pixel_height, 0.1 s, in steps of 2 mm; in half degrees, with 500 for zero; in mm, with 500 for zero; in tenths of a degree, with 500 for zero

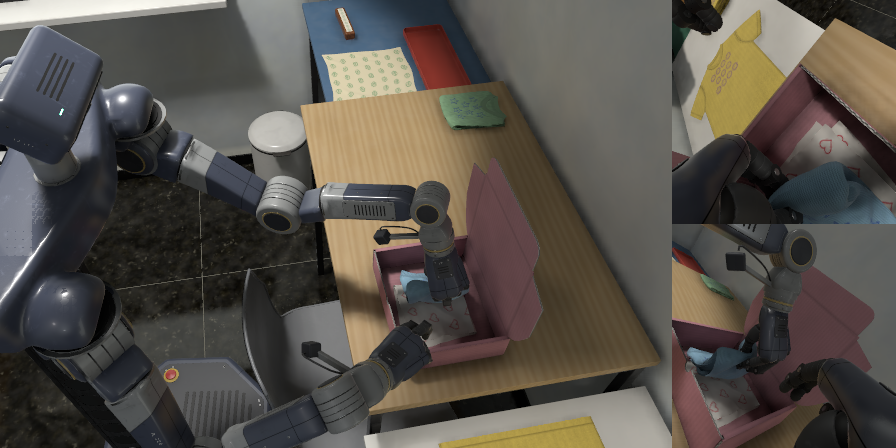R 110 968 486, 27 91 30, 62 -40 68, 82, tips 15 -2 124, 24 95 126, 6 95 126, -10 40 66, -21 39 60. L 202 1046 668, 18 93 33, -16 -30 94, 0, tips 17 -37 125, 25 -51 126, 6 -49 125, -11 -43 56, -22 -42 51. Base. Camera 1996, -1 78 63, 100 1 0

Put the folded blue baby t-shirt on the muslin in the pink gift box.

R404353514500500500499t501501501i500500500m500500500r500500500l500500500 L440297470500500500500t504456475i492524488m497519487r500500500l500500500 B500500500
